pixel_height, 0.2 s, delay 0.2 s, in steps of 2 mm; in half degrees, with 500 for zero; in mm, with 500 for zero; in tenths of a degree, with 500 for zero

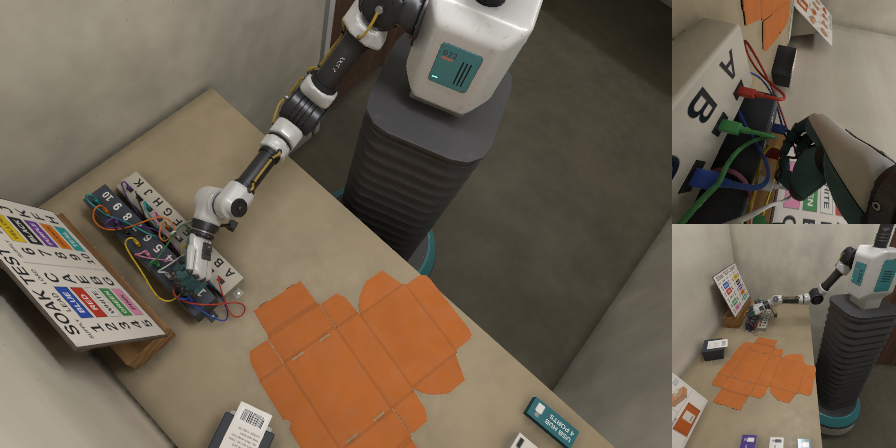R -261 1123 312, -73 46 -51, 51 -13 -85, 0, tips 17 39 106, 20 53 108, 6 45 63, -10 43 56, -22 42 51. Base. Camera 2041, 10 91 40, 99 -11 0

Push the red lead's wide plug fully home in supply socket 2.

R175288457502500499501t502508496i501492495m500499502r500499502l500499501 B500500500
